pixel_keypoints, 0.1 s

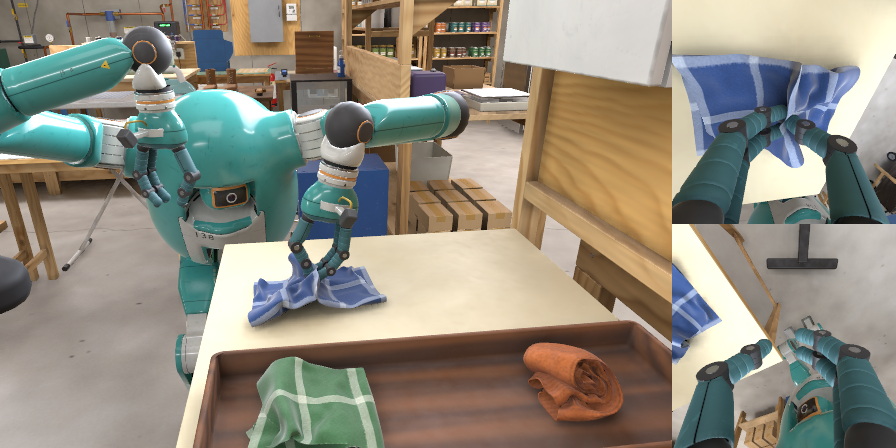R -282 -47 822, 2 92 39, -94 -12 32, 25, tips 0 -22 145, 12 20 147, -12 21 147. L -34 74 779, -23 93 30, -92 -11 -37, 0, tips 0 9 145, 12 -4 146, -12 -4 146. Base. Camera 1219, -1 -92 -39

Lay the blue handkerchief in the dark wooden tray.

R324353500347460499323456501t500499500i500500500m500500500 L512438504473537478486544485t500489495i500509496m500508496 B500500500
